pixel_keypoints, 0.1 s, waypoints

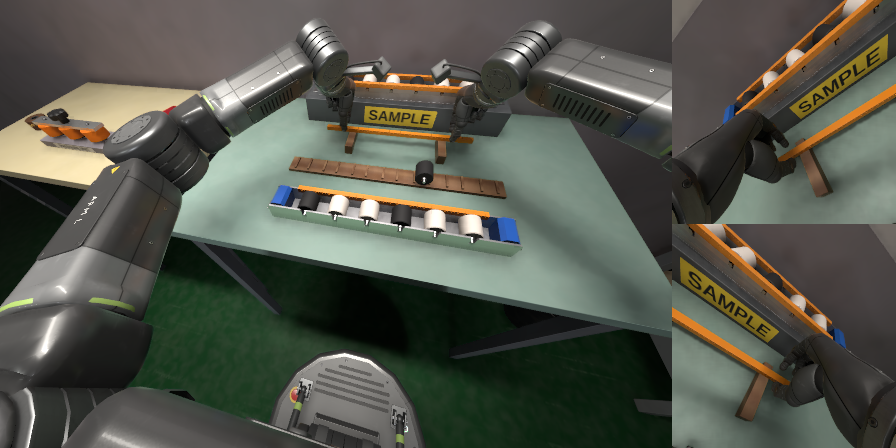R 289 -226 549, 6 52 85, 23 -84 50, 10, tips 15 29 125, 16 66 125, 6 43 74, -10 40 66, -21 39 60. L 26 -271 593, 6 52 85, -23 84 -49, 9, tips 15 -29 124, 15 -64 126, 7 -43 74, -10 -40 66, -22 -40 60. Base. Camera 385, -4 -57 -82

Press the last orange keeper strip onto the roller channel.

R636292519613371521613362513t500504500i500495500m500501499r500500499l500500500 L509282517509356520511348512t500496500i501507500m500501500r500501500l500500500 B500500500
